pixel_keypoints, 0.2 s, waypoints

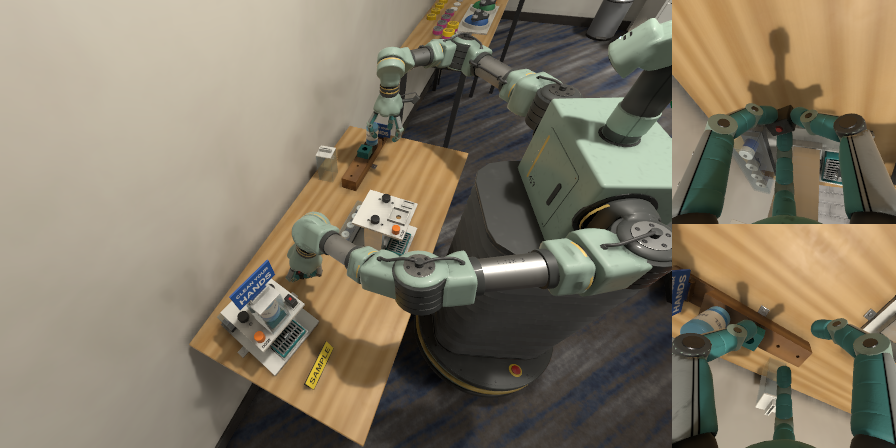R 177 -318 1097, 8 61 79, -39 75 -54, 63, tips 0 -40 146, 35 20 146, -34 20 147. L -104 146 925, -20 55 81, 95 30 3, 17, tips 0 16 145, 15 -8 145, -14 -7 145. Base. Camera 884, -7 -61 -79

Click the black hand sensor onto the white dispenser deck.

R551316500553352503545375497t500500500i500500500m500501500 L474513428472548436464544437t500490495i485507492m514507492 B500500500
